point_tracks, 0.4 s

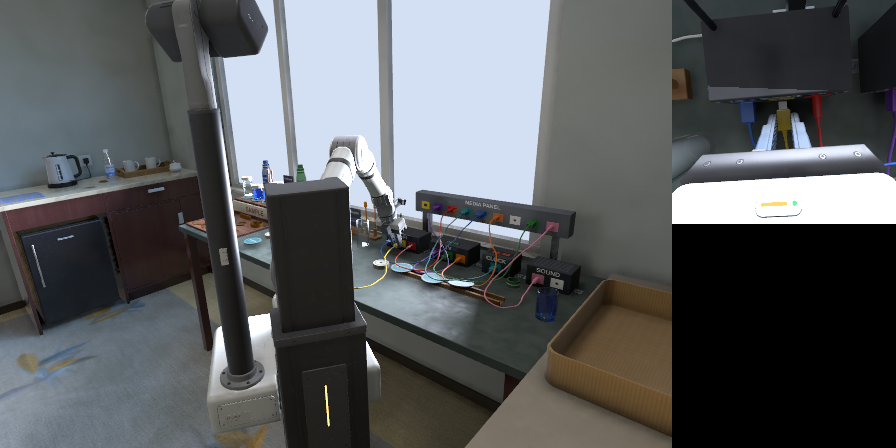R 241 76 1628, 32 79 52, 70 17 -70, 19. Base. Camera 615, -6 -95 -30
0: (388.1, 218.1, 1.566)
1: (391.9, 241.2, 1.642)
2: (399.8, 243.3, 1.615)
base: (0.000, 0.000, 0.000)

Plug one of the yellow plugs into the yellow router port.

0: (390.8, 217.2, 1.577)
1: (395.5, 240.3, 1.650)
2: (401.3, 241.8, 1.630)
